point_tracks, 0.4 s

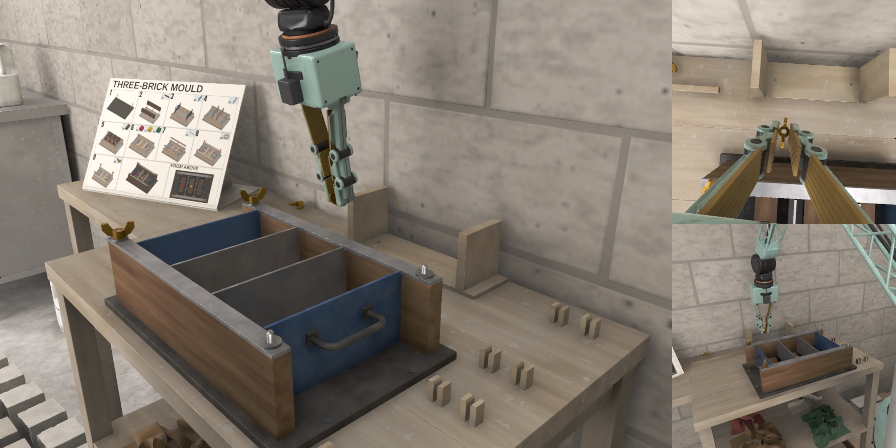R 4 -60 1000, 18 86 48, 60 29 -74, 17. Base. Camera 448, -2 -94 -35
0: (324.4, 120.7, 0.942)
1: (331.0, 185.0, 1.014)
2: (344.4, 190.5, 0.986)
base: (0.000, 0.000, 0.000)

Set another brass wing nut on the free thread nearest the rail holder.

0: (348.9, 125.8, 0.850)
1: (356.0, 197.4, 0.917)
2: (368.3, 202.4, 0.895)
